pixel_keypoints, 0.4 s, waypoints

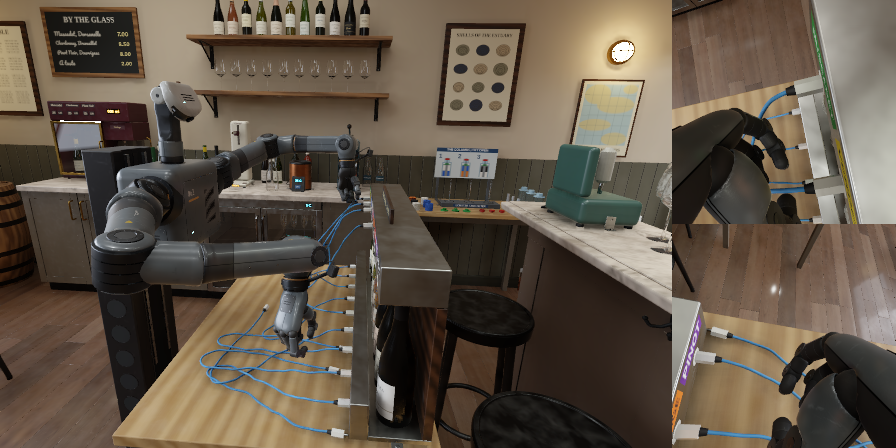R -68 282 829, 29 81 51, -47 58 -66, 11, tips 17 27 107, 26 66 109, 6 43 75, -13 41 67. L 77 -84 1347, 26 88 -40, 28 -46 -84, 13, tips 17 -26 108, 26 -67 109, 6 -44 75, -13 -41 66. Base. Camera 636, 2 -96 -28

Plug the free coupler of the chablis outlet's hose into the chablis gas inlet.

R478602654494650627487664620t500500500i500500500m500500500r500500499 L486422521495458525494461518t500500500i500500500m500500500r500500501 B500500501
